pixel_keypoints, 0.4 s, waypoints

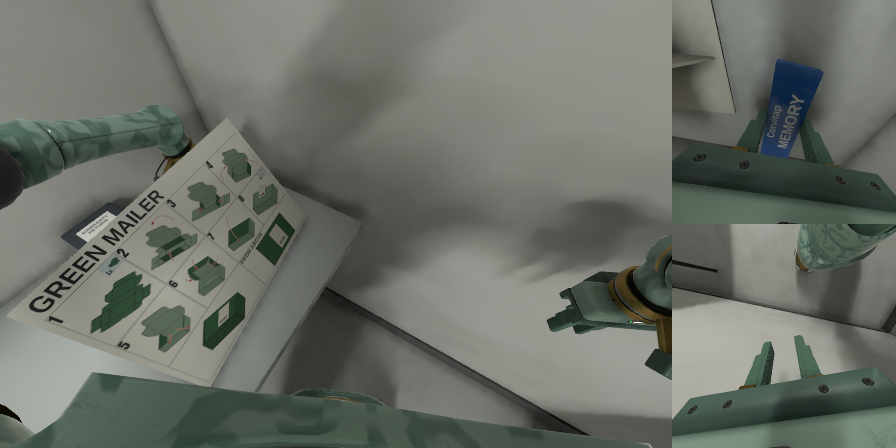R 393 171 435, 0 59 81, -100 -7 6, 30. L -342 -105 712, 9 44 89, -87 -40 29, 46. Base. Head 6 54. Camera 560, 0 -59 -81

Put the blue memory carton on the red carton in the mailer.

R796613498745651499714647499 L327348354353400376369412376 B500500500
